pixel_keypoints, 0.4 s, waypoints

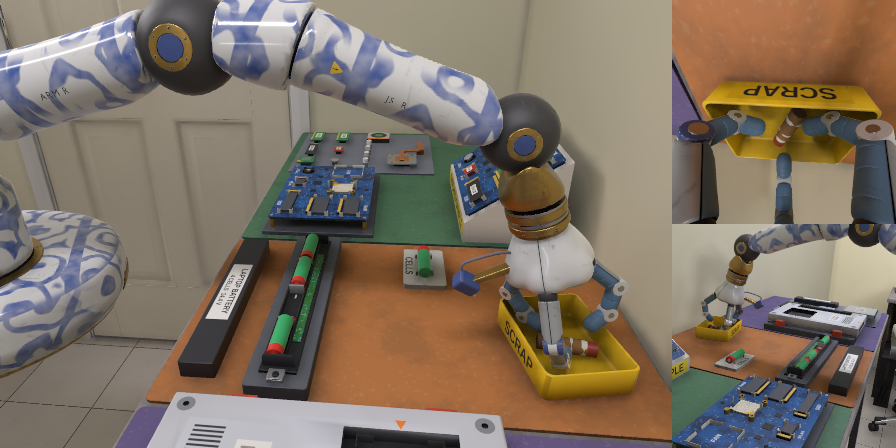R 260 130 588, 35 86 38, 40 -50 77, 45, tips 0 -31 133, 26 15 133, -26 15 133. Camera 411, -2 -89 -45

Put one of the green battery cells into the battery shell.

R689463499710626500703580503t500501500i498499499m502499499
